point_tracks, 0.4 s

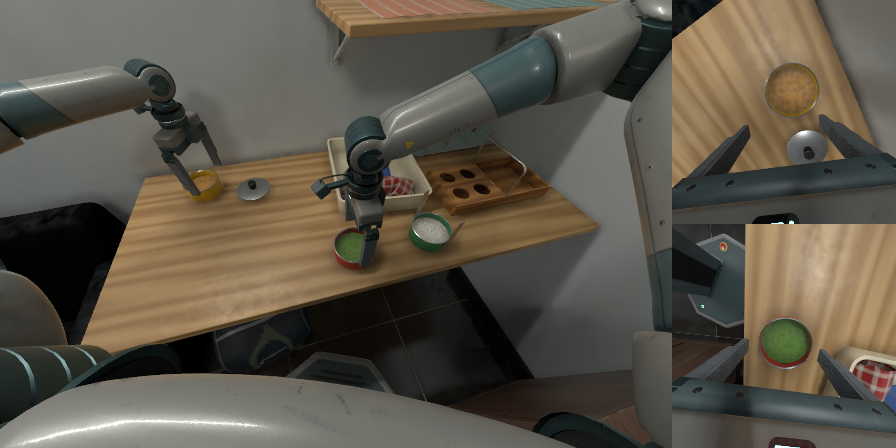R 52 35 562, 1 61 79, -21 -77 60, 128. L -395 -148 683, 0 61 79, 12 -79 60, 128. Base. Head 8 52. Camera 547, 0 -61 -79
0: (359.7, 204.3, 0.467)
1: (364.5, 262.7, 0.517)
2: (348.5, 214.7, 0.606)
10: (184.3, 139.0, 0.588)
11: (216.1, 159.6, 0.728)
12: (193.1, 191.7, 0.638)
base: (0.000, 0.000, 0.000)
head: (0.140, 0.908)

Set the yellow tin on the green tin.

0: (358.8, 204.8, 0.468)
1: (363.3, 262.9, 0.518)
2: (347.6, 215.0, 0.607)
10: (173.2, 138.5, 0.616)
11: (205.8, 158.5, 0.756)
12: (182.1, 189.0, 0.667)
